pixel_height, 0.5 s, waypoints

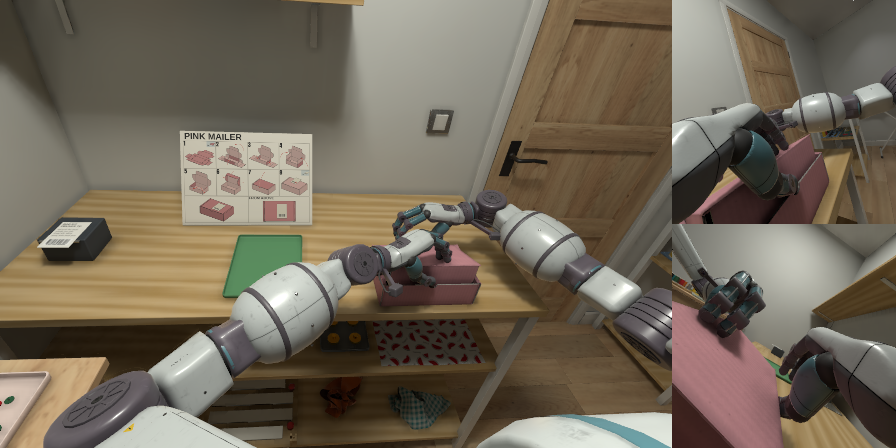R 236 564 765, -66 75 -10, -74 -67 -6, 40, tips 21 27 153, 30 88 154, 6 88 154. L 277 535 617, 67 71 20, -50 63 -60, 46, tips 22 -24 154, 30 -90 155, 6 -91 155. Base. Camera 649, 3 56 83, 100 -6 0

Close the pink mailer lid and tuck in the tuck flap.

R406239084500500500501t504499500i500500500m500499500 L436269113476501498485t496497499i501500500m500502499 B500500500
